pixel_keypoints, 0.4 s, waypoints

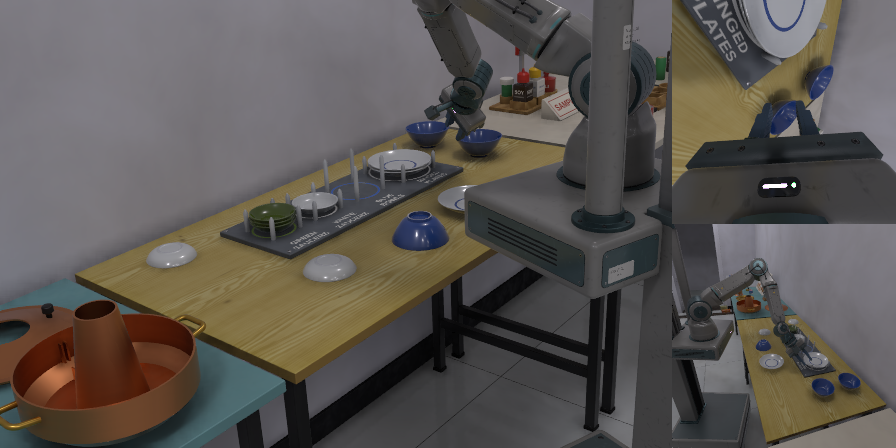R 280 -223 1968, -3 37 93, -53 -79 29, 34. Base. Camera 679, -8 -92 -38

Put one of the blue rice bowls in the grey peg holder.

R641301531644367517638343526 B500500500
